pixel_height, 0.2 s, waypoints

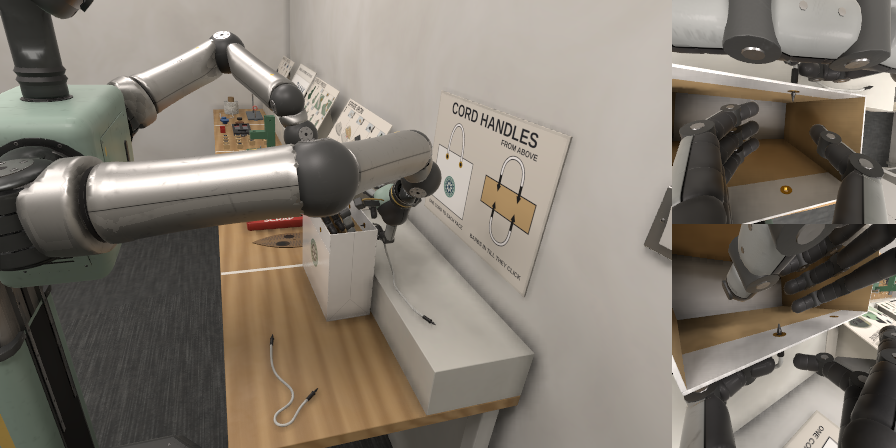R 112 449 907, -27 74 62, -25 -67 70, 18, tips 0 -18 129, 23 98 133, 0 17 131, -23 99 132. L 40 452 888, 46 87 -17, 28 -32 -91, 57, tips 0 39 146, 23 -36 147, 0 -36 147, -23 -36 147. Base. Camera 659, 2 45 89, 100 -4 0

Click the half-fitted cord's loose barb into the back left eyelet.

R374222210500500499503t500498500i500504496m500501500r500503497 L344226207500500500501t500500500i500501500m500500500r500500500 B500500500
